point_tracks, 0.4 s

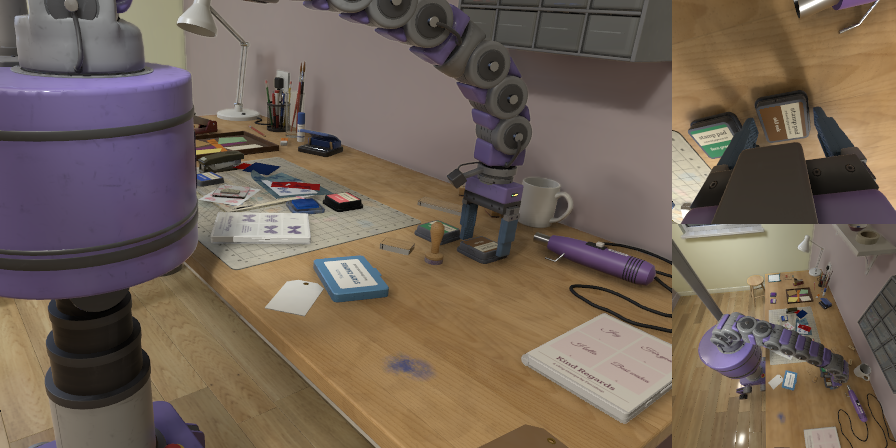R 286 32 1064, -6 93 37, 57 33 -75, 81. Base. Camera 434, 5 -93 -37
0: (493.7, 180.0, 1.021)
1: (464.2, 230.8, 1.102)
2: (504.5, 249.4, 1.026)
base: (0.000, 0.000, 0.000)

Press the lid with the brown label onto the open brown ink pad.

0: (495.9, 148.8, 0.996)
1: (465.7, 203.2, 1.078)
2: (507.1, 220.1, 1.002)
